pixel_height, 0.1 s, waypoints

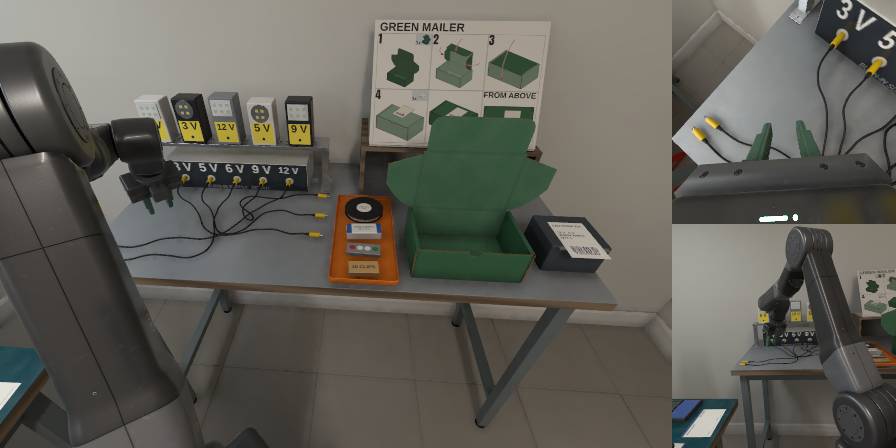R -431 463 649, -27 91 32, 76 0 66, 34. Base. Head -47 39. Camera 536, 0 63 78, 100 0 0

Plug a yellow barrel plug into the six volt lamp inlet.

R124221065499459500500 B501500500 E503499
